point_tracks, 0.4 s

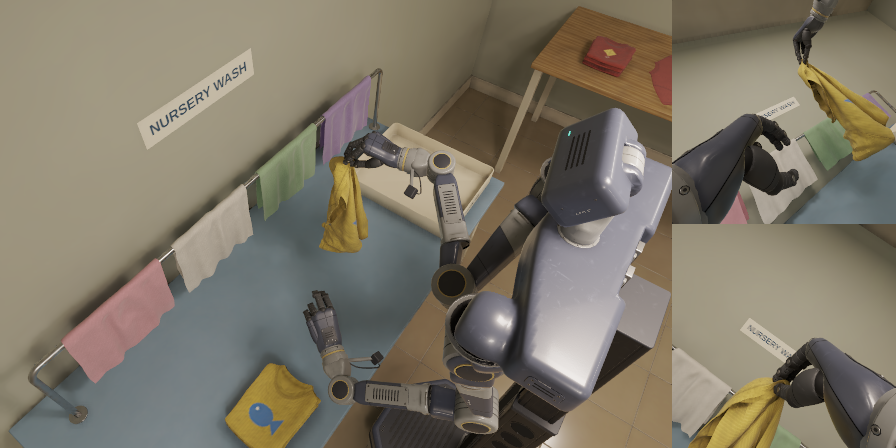R 33 -166 1255, -73 16 66, -58 -66 -48, 0, tips 14 36 125, 23 47 125, 6 49 126, -10 43 56, -22 42 51. L -43 213 1290, -30 -37 88, 13 89 43, 37, tips 15 -21 124, 23 -73 125, 7 -73 125, -10 -40 66, -21 -39 59. Base. Camera 2218, 3 -61 -79
0: (384.8, 146.4, 1.176)
1: (349.8, 161.6, 1.260)
2: (345.4, 156.1, 1.250)
3: (0.014, 0.036, 0.125)
4: (0.023, 0.047, 0.125)
5: (0.006, 0.049, 0.126)
6: (-0.010, 0.043, 0.056)
7: (-0.022, 0.042, 0.051)
10: (332.5, 328.5, 1.185)
11: (320.5, 311.9, 1.302)
12: (317.4, 294.1, 1.277)
13: (0.015, -0.021, 0.124)
14: (0.023, -0.073, 0.125)
15: (0.007, -0.073, 0.125)
16: (-0.010, -0.040, 0.066)
17: (-0.021, -0.039, 0.059)
base: (0.000, 0.000, 0.000)

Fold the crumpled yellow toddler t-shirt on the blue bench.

0: (385.8, 142.4, 1.165)
1: (350.4, 158.0, 1.249)
2: (346.0, 152.3, 1.239)
3: (0.017, 0.057, 0.117)
4: (0.021, 0.039, 0.121)
5: (0.005, 0.038, 0.120)
6: (-0.010, 0.042, 0.056)
7: (-0.021, 0.042, 0.051)
10: (333.0, 326.2, 1.173)
11: (320.8, 309.6, 1.291)
12: (317.6, 291.6, 1.266)
13: (0.015, -0.020, 0.124)
14: (0.023, -0.073, 0.126)
16: (-0.010, -0.040, 0.067)
17: (-0.021, -0.040, 0.060)
